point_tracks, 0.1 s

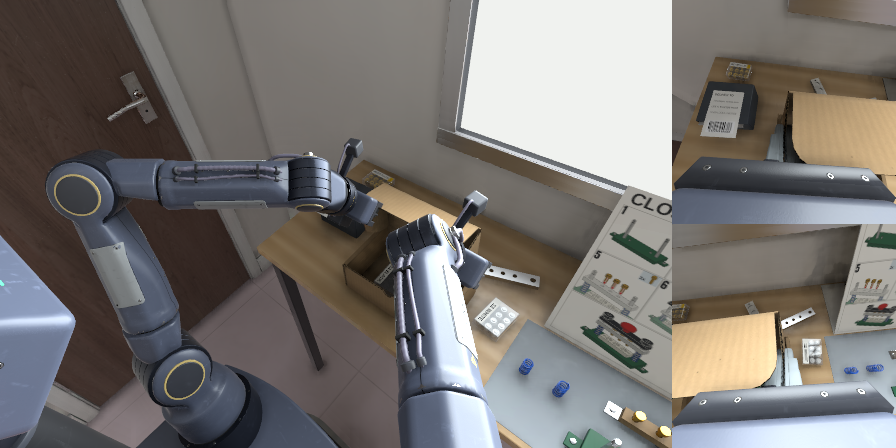R 222 65 674, 52 16 84, 72 46 -53, 2. L 70 -28 780, 50 15 86, 75 43 -51, 2. Base. Camera 745, -11 -67 -74
0: (443.2, 254.3, 0.573)
1: (456.9, 257.4, 0.680)
2: (468.4, 263.9, 0.668)
10: (340.7, 196.9, 0.677)
11: (374.0, 211.4, 0.774)
12: (365.2, 206.9, 0.786)
base: (0.000, 0.000, 0.000)

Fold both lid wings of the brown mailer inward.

0: (431.2, 275.8, 0.578)
1: (452.6, 267.0, 0.681)
2: (462.6, 273.1, 0.670)
10: (331.6, 216.1, 0.683)
11: (369.1, 219.6, 0.777)
12: (361.3, 215.6, 0.787)
